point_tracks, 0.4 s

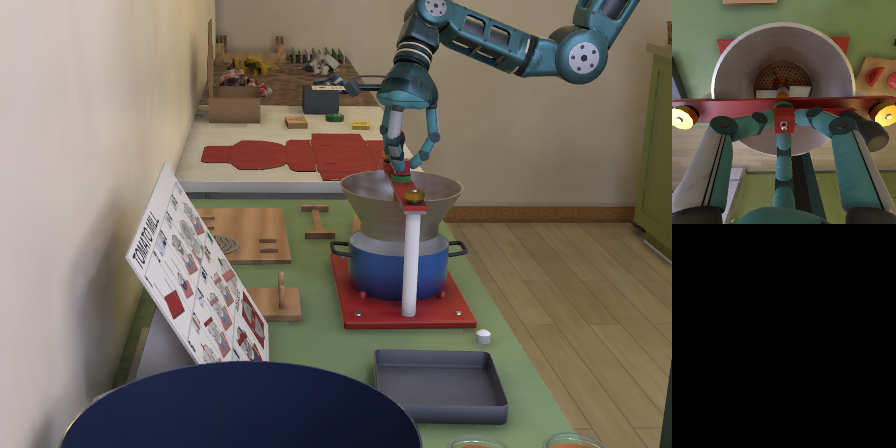R 113 -106 1580, -3 95 30, 45 -26 86, 20, tips 0 -20 152, 18 11 152, -12 7 152. Base. Camera 1356, 2 -96 -30
0: (407.0, 87.0, 1.545)
1: (398.8, 161.6, 1.563)
2: (408.1, 156.8, 1.598)
3: (0.000, -0.020, 0.152)
4: (0.018, 0.011, 0.152)
5: (-0.012, 0.007, 0.152)
base: (0.000, 0.000, 0.000)

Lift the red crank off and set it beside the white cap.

0: (407.2, 83.9, 1.543)
1: (400.8, 157.8, 1.568)
2: (406.6, 154.8, 1.590)
3: (0.000, -0.012, 0.148)
4: (0.007, 0.004, 0.147)
5: (-0.002, 0.001, 0.146)
